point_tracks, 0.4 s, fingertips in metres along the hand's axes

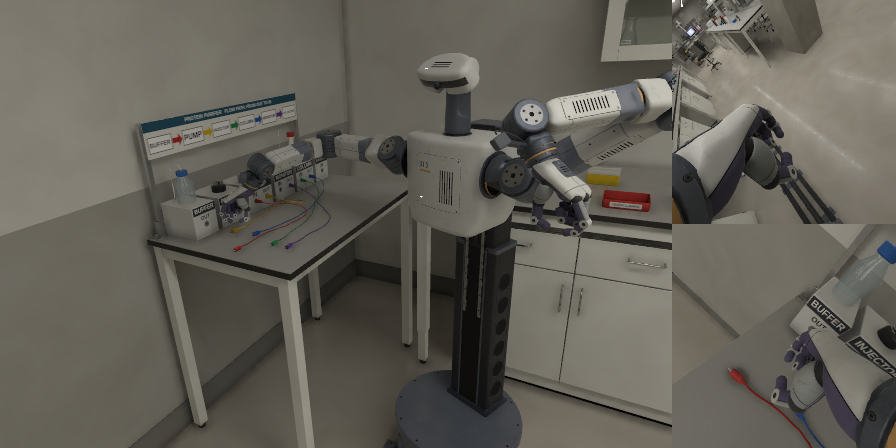R -345 0 1574, 6 98 20, -96 0 27, 13, tips 17 27 106, 17 67 108, 6 43 74, -10 40 66, -22 39 60. L 410 20 845, -1 95 32, -60 -26 75, 13, tips 17 -27 107, 18 -67 108, 7 -44 74, -10 -40 66, -21 -39 60. Base. Camera 1546, -6 -93 -37
0: (232.1, 188.6, 1.550)
1: (239.9, 222.9, 1.570)
2: (231.4, 222.9, 1.579)
3 thumb: (0.017, 0.027, 0.106)
4 index: (0.017, 0.067, 0.108)
5 middle: (0.006, 0.043, 0.074)
6 ring: (-0.010, 0.040, 0.066)
7 little: (-0.022, 0.039, 0.060)
10: (566.0, 170.2, 0.806)
11: (546.4, 231.1, 0.857)
12: (563.6, 236.1, 0.832)
13 thumb: (0.017, -0.027, 0.107)
14 index: (0.018, -0.067, 0.108)
15 middle: (0.007, -0.044, 0.074)
16 ring: (-0.010, -0.040, 0.066)
17 little: (-0.021, -0.039, 0.060)
base: (0.000, 0.000, 0.000)

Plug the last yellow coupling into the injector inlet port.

0: (238.0, 180.2, 1.671)
1: (239.5, 213.0, 1.681)
2: (233.4, 211.6, 1.699)
4 index: (0.017, 0.067, 0.107)
7 little: (-0.021, 0.039, 0.060)
10: (566.1, 170.2, 0.806)
11: (546.4, 231.0, 0.857)
12: (563.9, 236.1, 0.832)
13 thumb: (0.017, -0.026, 0.107)
